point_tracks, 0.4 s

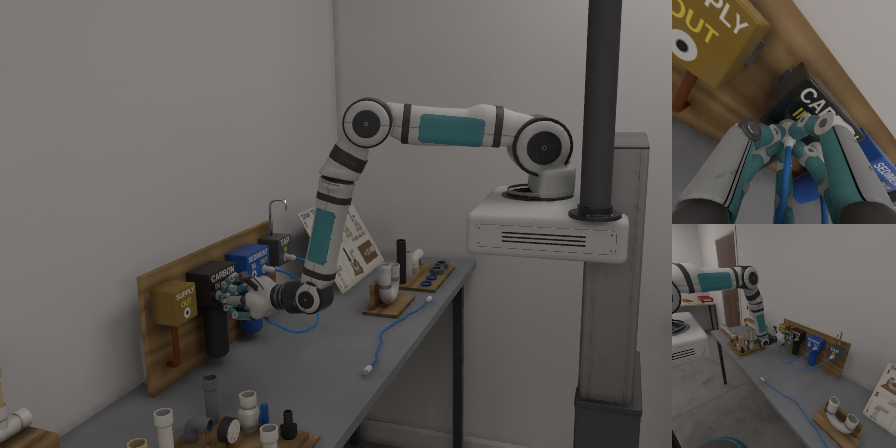R -267 179 1631, -87 7 49, 49 -4 87, 5, tips 0 -10 144, 18 -2 142, 3 12 146, -5 7 144, -6 -3 142. Base. Camera 711, -4 -98 -22
0: (265.7, 296.1, 1.572)
1: (222.1, 297.5, 1.620)
2: (228.4, 296.1, 1.642)
3: (0.000, -0.010, 0.144)
4: (0.018, -0.002, 0.142)
5: (0.003, 0.012, 0.146)
6: (-0.005, 0.007, 0.144)
7: (-0.006, -0.003, 0.142)
base: (0.000, 0.000, 0.000)

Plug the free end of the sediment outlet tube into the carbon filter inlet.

0: (262.3, 295.0, 1.575)
1: (213.2, 297.6, 1.605)
2: (230.7, 293.9, 1.663)
3: (0.000, 0.023, 0.115)
4: (-0.020, 0.007, 0.107)
5: (-0.020, -0.028, 0.095)
6: (0.020, -0.028, 0.097)
7: (0.031, 0.010, 0.100)
